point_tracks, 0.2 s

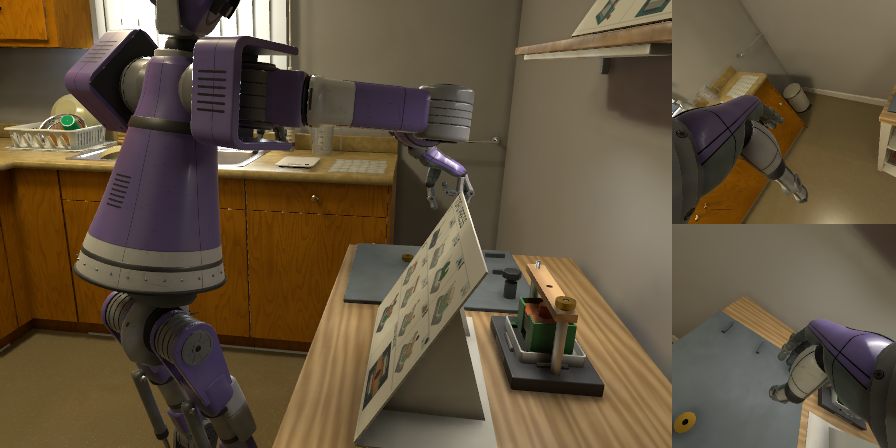R 257 -45 1237, 2 96 28, 99 2 -13, 41, tips 15 19 125, 24 75 126, 6 75 125, -10 40 66. L -186 -218 1524, -1 96 29, -62 22 -76, 96, tips 15 12 123, 21 -106 124, 4 -106 125, -13 -107 122. Base. Camera 1356, 2 -96 -29
0: (448.1, 152.2, 1.204)
1: (432.5, 203.5, 1.241)
2: (459.4, 204.0, 1.233)
3: (0.015, 0.019, 0.125)
4: (0.024, 0.075, 0.126)
5: (0.006, 0.075, 0.125)
6: (-0.010, 0.040, 0.066)
10: (268.9, 103.7, 1.489)
11: (255.0, 148.9, 1.480)
12: (283.8, 144.4, 1.568)
13: (0.015, 0.012, 0.123)
14: (0.021, -0.106, 0.124)
15: (0.004, -0.106, 0.125)
16: (-0.013, -0.107, 0.122)
base: (0.000, 0.000, 0.000)

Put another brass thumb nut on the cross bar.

0: (441.3, 155.2, 1.223)
1: (425.9, 206.1, 1.256)
2: (451.9, 205.6, 1.258)
3: (0.016, 0.018, 0.125)
